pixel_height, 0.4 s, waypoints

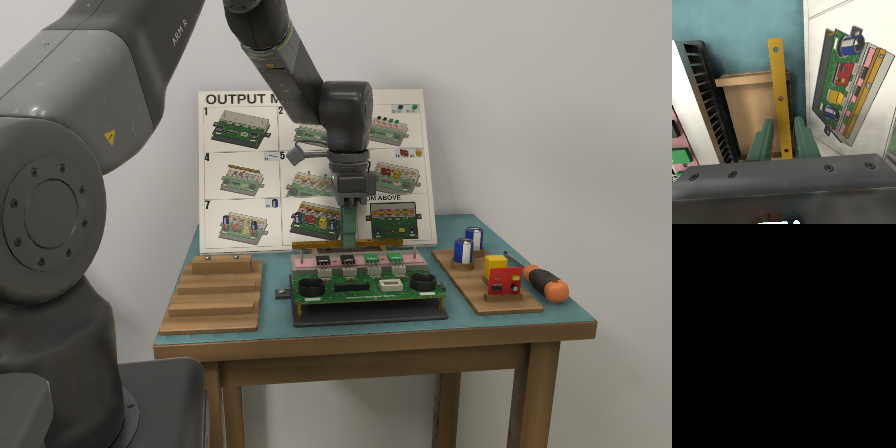R 20 326 942, 0 100 0, -11 0 99, 26. Base. Camera 360, 0 30 95, 100 0 0

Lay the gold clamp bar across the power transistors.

R347237033500500500474 B500500500
